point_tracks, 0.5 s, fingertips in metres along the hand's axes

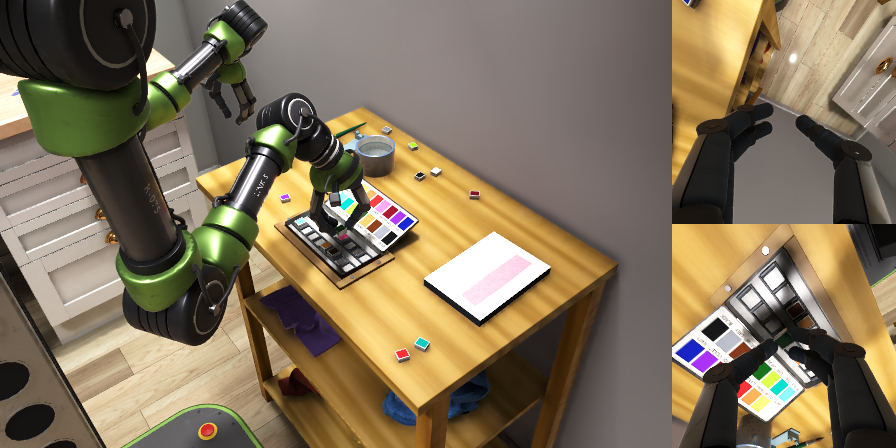R 8 0 1111, 7 76 65, -100 10 -1, 12, tips 0 -15 145, 12 16 147, -12 12 146. L -234 -253 1409, 6 76 65, -84 -31 44, 25, tips 0 22 145, 12 -20 146, -12 -20 146. Base. Camera 771, -6 -76 -65
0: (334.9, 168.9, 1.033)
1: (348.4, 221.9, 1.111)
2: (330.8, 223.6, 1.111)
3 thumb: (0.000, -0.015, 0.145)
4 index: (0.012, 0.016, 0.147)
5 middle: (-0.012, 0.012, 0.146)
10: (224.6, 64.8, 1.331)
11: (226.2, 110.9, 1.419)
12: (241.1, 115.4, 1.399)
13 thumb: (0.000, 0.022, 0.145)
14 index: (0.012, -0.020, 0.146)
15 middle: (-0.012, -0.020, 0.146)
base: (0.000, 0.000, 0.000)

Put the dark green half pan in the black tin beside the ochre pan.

0: (311.2, 173.9, 1.053)
1: (322.3, 226.2, 1.130)
2: (311.5, 227.1, 1.130)
3 thumb: (0.000, -0.012, 0.144)
4 index: (0.012, 0.011, 0.145)
5 middle: (-0.012, 0.011, 0.146)
10: (224.7, 64.8, 1.331)
11: (226.2, 110.9, 1.419)
12: (241.2, 115.4, 1.400)
